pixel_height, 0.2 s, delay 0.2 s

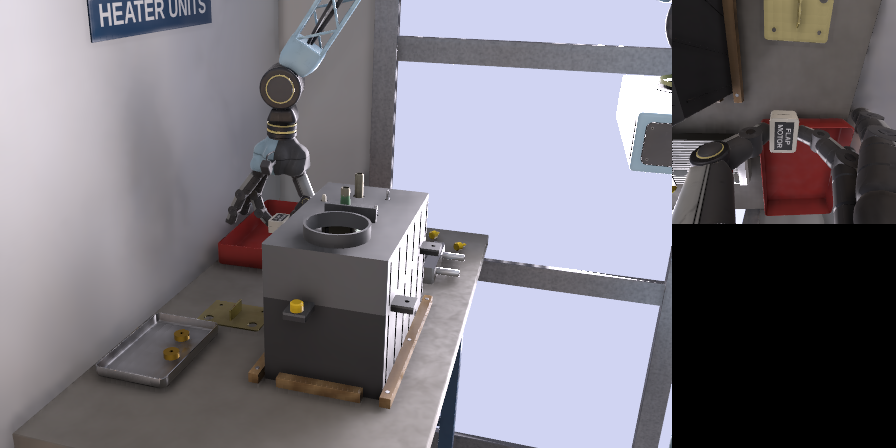R -108 507 1380, -3 100 3, -95 -4 30, 29, tips 0 -28 175, 30 97 176, 0 24 177, -30 95 176. Base. Camera 651, 1 35 94, 100 -2 0

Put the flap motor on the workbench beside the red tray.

R284260053501500501485t500532486i500500500m500453474r500500500 B500500500
